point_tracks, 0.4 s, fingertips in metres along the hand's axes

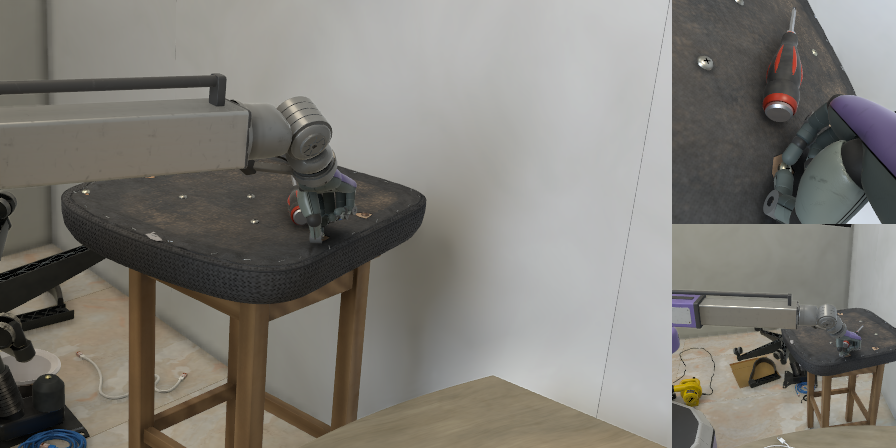R -21 25 1609, 9 94 32, 19 -34 92, 0, tips 17 37 103, 19 58 103, 7 35 83, -8 31 75, -18 32 67. Camera 783, 7 -93 -35
0: (312.7, 162.0, 1.570)
1: (319.3, 242.0, 1.600)
2: (322.1, 237.3, 1.618)
3 thumb: (0.017, 0.037, 0.103)
4 index: (0.019, 0.058, 0.103)
5 middle: (0.007, 0.035, 0.083)
6 ring: (-0.008, 0.031, 0.075)
7 little: (-0.018, 0.032, 0.067)

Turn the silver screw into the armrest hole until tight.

0: (323.0, 164.2, 1.568)
1: (313.2, 242.6, 1.603)
2: (324.3, 240.4, 1.614)
3 thumb: (0.018, 0.039, 0.102)
4 index: (0.020, 0.054, 0.102)
5 middle: (0.007, 0.034, 0.080)
6 ring: (-0.008, 0.030, 0.072)
7 little: (-0.017, 0.032, 0.065)
